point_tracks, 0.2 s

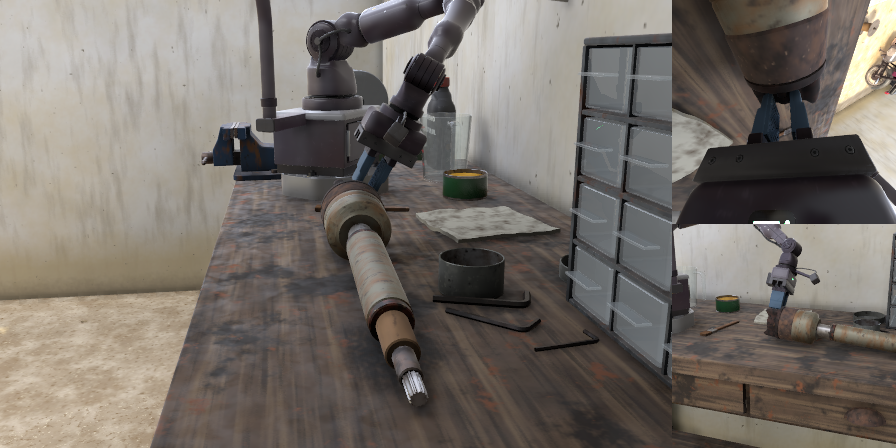R 49 -69 1035, -46 85 26, -88 -41 -22, 17. Camera 1169, -2 -97 -25
0: (403.5, 110.2, 1.003)
1: (376.3, 183.7, 1.039)
2: (355.7, 173.6, 1.031)

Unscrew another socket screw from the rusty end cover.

0: (373.8, 100.9, 0.996)
1: (375.1, 178.8, 1.035)
2: (351.9, 176.7, 1.031)
